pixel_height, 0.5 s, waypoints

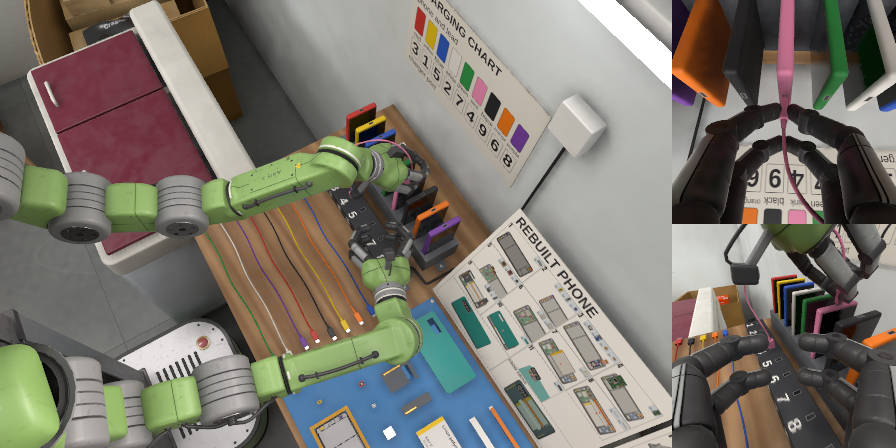R 69 1010 451, -10 24 97, 99 0 10, 24, tips 18 -20 131, 18 20 131, -18 19 130, -18 -20 130. L 151 975 568, 65 69 33, -47 2 88, 1, tips 18 8 146, 18 -9 146, -18 -4 145, -18 5 145. Base. Camera 1172, -1 91 42, 100 2 0

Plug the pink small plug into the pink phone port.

R378227161500500500501t500500500i500500500m500500499r500500500 L414172181500500502499t501470481i500542469m500538470r500462470 B500500500
